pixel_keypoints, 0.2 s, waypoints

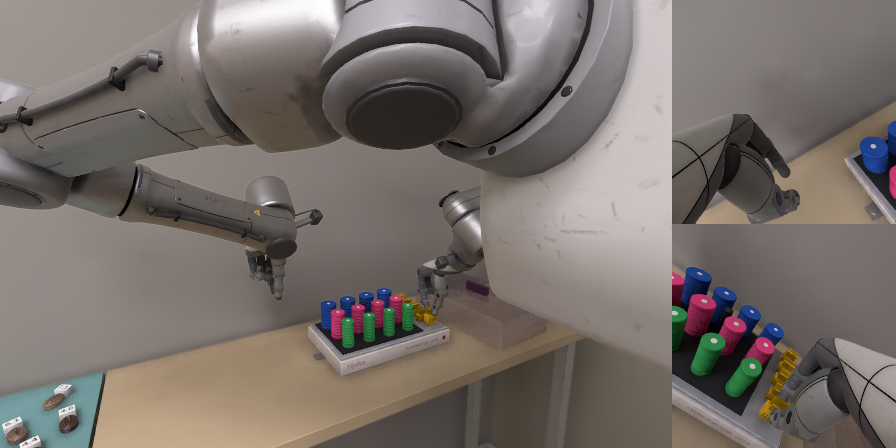R 223 197 875, 1 96 26, -42 -24 88, 0, tips 17 39 134, 17 62 135, 7 49 68, -11 47 61. L -128 140 792, 11 96 24, 47 16 -87, 7, tips 16 -34 134, 17 -68 135, 7 -47 80, -11 -43 71. Base. Camera 466, -2 -98 -21

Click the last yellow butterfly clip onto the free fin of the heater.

R596558503596631503591625503t500511497i501490497m500499500r500499500 L430516500442601497437593504t500500500i500500500m500500500r500500500 B500500500
